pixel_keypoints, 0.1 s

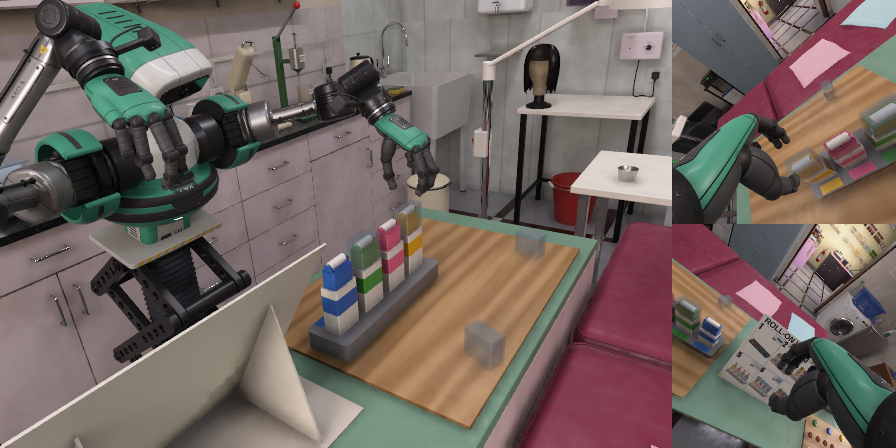R -240 -69 670, 9 91 40, 79 18 -59, 38, tips 15 20 125, 24 73 125, 6 73 126, -10 41 66, -21 39 59. L 136 -74 945, 10 91 41, -79 -18 58, 47, tips 14 -16 124, 23 -77 125, 6 -78 125, -10 -40 66, -21 -39 60. Base. Camera 546, -9 -91 -40

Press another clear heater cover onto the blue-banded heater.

R303290499314421497336427501t500500500m500500500r500500500l500499501 L567351500555439498584445501t500500500i500500500m500500500r500500499l500500500 B508494500
